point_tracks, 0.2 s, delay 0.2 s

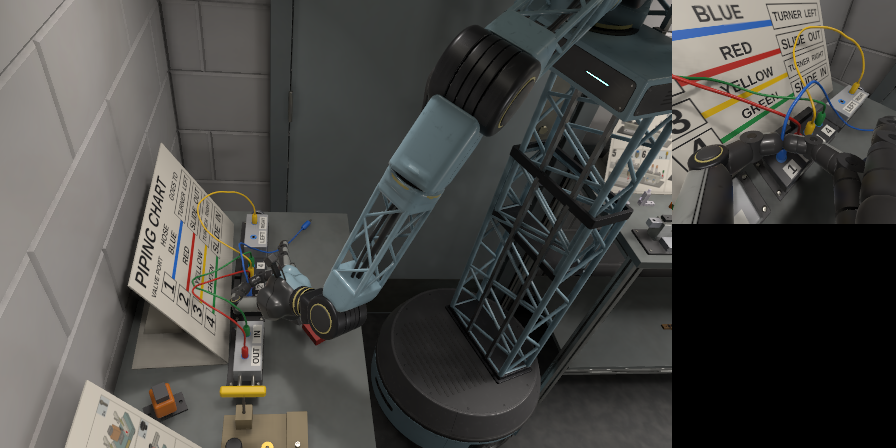R -194 131 1106, -71 -10 70, 65 -48 59, 0, tips 0 -13 158, 30 120 161, 0 8 160, -30 119 162. Camera 955, 9 -72 -68
0: (281.1, 293.9, 1.022)
1: (242.9, 285.4, 1.100)
2: (249.8, 280.4, 1.112)
3: (0.000, -0.013, 0.158)
4: (0.030, 0.120, 0.161)
5: (0.000, 0.008, 0.160)
6: (-0.030, 0.119, 0.162)

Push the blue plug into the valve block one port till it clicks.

0: (280.9, 294.9, 1.024)
1: (242.8, 286.4, 1.102)
2: (249.8, 281.3, 1.114)
3: (0.000, 0.005, 0.147)
4: (0.030, 0.109, 0.170)
5: (0.000, -0.019, 0.141)
6: (-0.030, 0.109, 0.169)
